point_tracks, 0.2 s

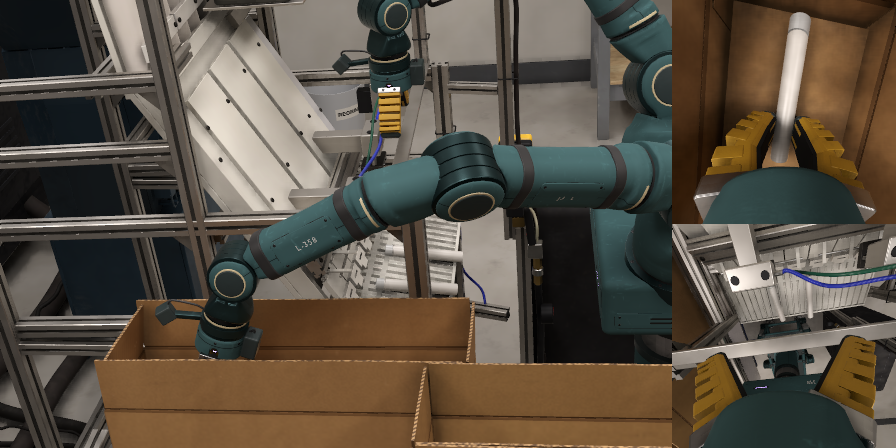R 102 -176 1734, 12 86 50, 16 -51 84, 87. L -184 233 1495, -24 85 46, 17 -43 89, 19. Camera 1829, -12 -86 -50
0: (387.9, 53.9, 1.674)
1: (391.0, 133.8, 1.689)
2: (398.0, 106.9, 1.779)
10: (225.2, 315.4, 1.440)
11: (213.3, 374.1, 1.513)
12: (206.0, 389.2, 1.478)

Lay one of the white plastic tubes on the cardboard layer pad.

10: (225.4, 316.5, 1.441)
11: (214.9, 372.4, 1.520)
12: (204.8, 393.3, 1.473)
